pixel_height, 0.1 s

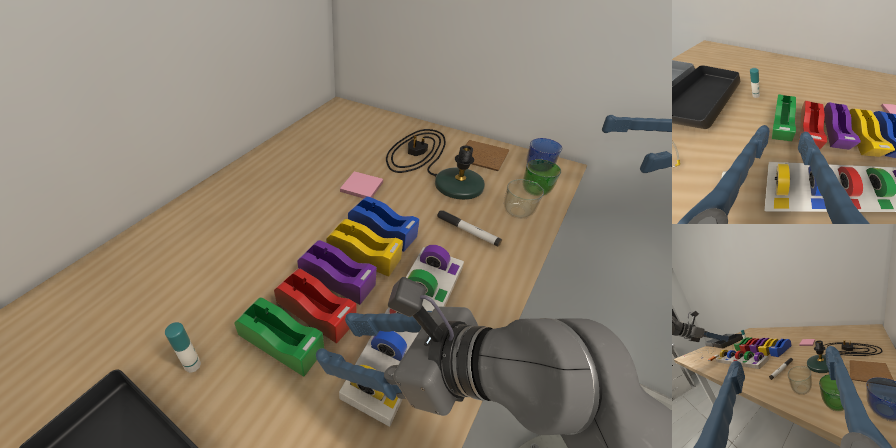R 503 381 625, -100 7 5, 5 2 100, 124. L -4 443 275, -67 57 47, 58 0 82, 46. Camera 562, -2 66 75, 100 3 0

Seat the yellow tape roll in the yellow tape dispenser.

R628141181 L352346113487495479500
